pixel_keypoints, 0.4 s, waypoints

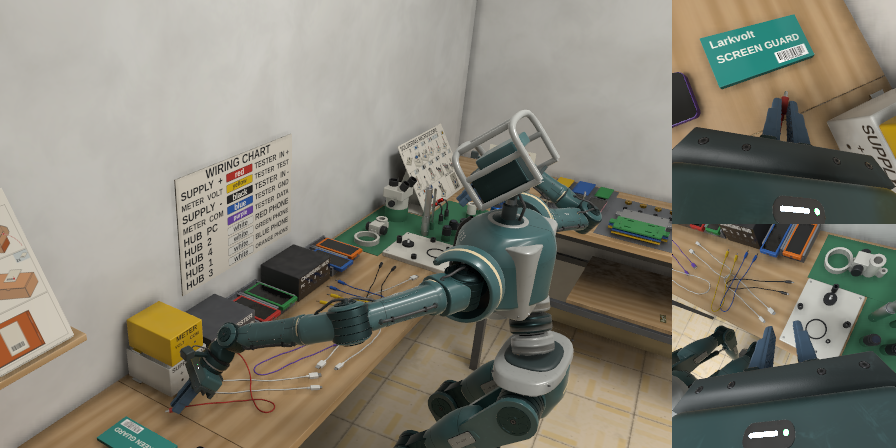R 413 -77 2150, -70 67 26, -7 -42 90, 26. L -370 423 1529, -64 77 6, -40 -39 83, 9. Base. Camera 1087, 4 -90 -43

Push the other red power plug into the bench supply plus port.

R652426500 L387698484355742497353749501 B500500500
